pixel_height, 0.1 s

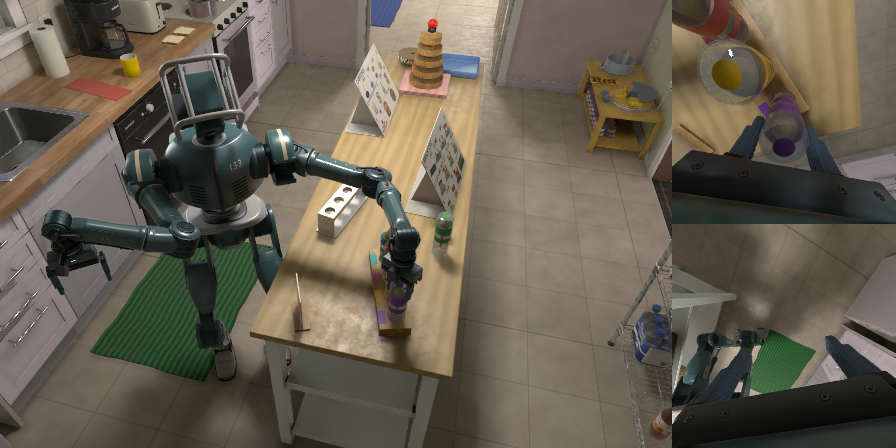R -682 1044 915, -1 100 0, -90 -1 -43, 110. L 182 1138 964, 0 100 -1, 71 0 -70, 55. Base. Camera 1297, 0 67 74, 100 0 0

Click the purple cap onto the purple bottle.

R084282254 L398292150500500500490 B500500500
